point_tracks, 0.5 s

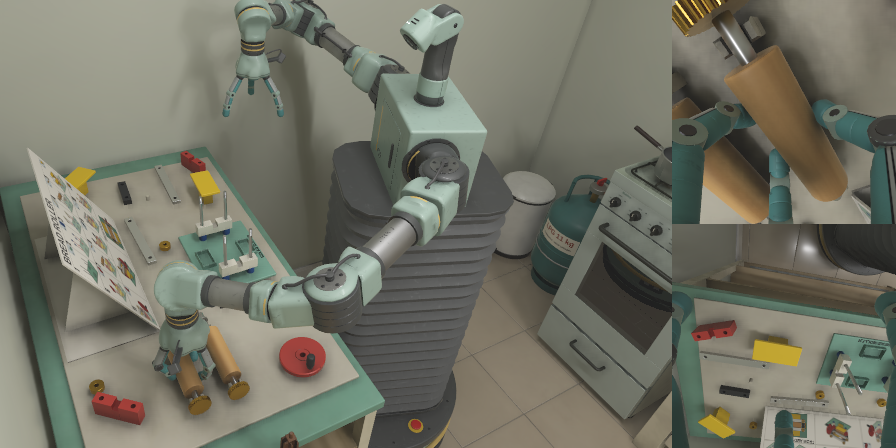R -225 -322 1545, -9 77 63, 17 64 -75, 142, tips 0 -82 147, 71 41 147, -71 41 147. L -299 291 1163, -9 77 63, -86 26 -44, 45, tips 0 32 148, 24 -17 148, -23 -18 148. Base. Camera 1847, 9 -77 -63
0: (251.7, 61.3, 1.469)
1: (250.0, 89.6, 1.606)
2: (253.4, 118.6, 1.484)
3: (0.000, -0.082, 0.147)
4: (0.071, 0.041, 0.147)
5: (-0.071, 0.041, 0.147)
10: (182.9, 327.5, 1.087)
11: (171.8, 372.5, 1.148)
12: (202.9, 360.6, 1.177)
13: (0.000, 0.032, 0.148)
14: (0.024, -0.017, 0.148)
15: (-0.023, -0.018, 0.148)
base: (0.000, 0.000, 0.000)

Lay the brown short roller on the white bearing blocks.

0: (251.8, 61.2, 1.469)
1: (250.1, 89.6, 1.606)
2: (253.5, 118.5, 1.484)
10: (189.3, 275.7, 1.075)
11: (179.6, 322.9, 1.137)
12: (203.7, 315.1, 1.160)
13: (0.000, 0.007, 0.137)
14: (0.020, -0.003, 0.143)
15: (-0.019, -0.009, 0.145)
